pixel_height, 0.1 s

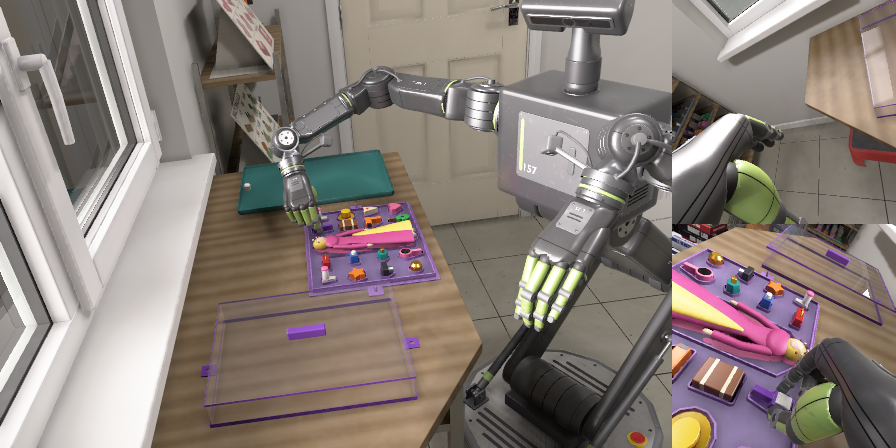R -121 735 1300, 25 97 -1, 3 -1 -100, 4, tips 15 33 124, 16 62 125, 6 43 73, -10 40 65, -21 39 58. L 242 520 670, 0 100 0, 82 0 57, 96, tips 15 12 123, 21 -106 124, 4 -106 125, -13 -107 122, -28 -104 102. Base. Camera 762, -5 49 87, 99 11 0

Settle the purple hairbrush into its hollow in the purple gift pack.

R317221036500500500496t501510497i501489496m500500497r500500497l501500498 L552294242 B500500500
